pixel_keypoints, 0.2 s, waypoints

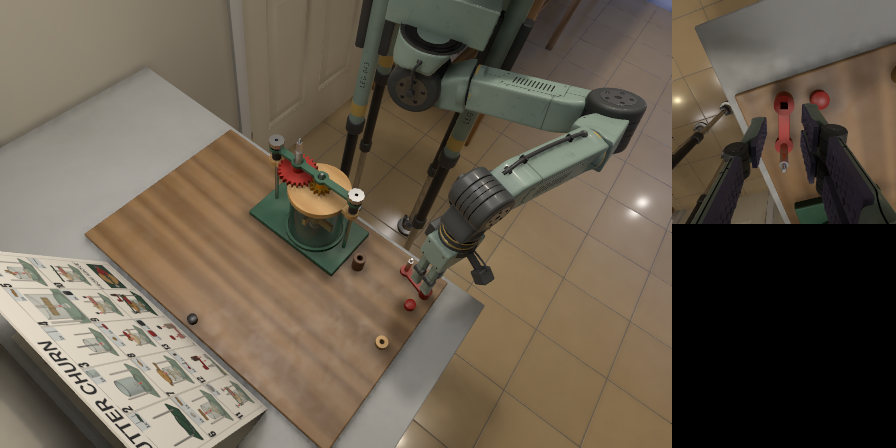R 178 97 829, -11 54 84, -83 42 -38, 32. Base. Camera 807, 11 -54 -84

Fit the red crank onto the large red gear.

R614530502
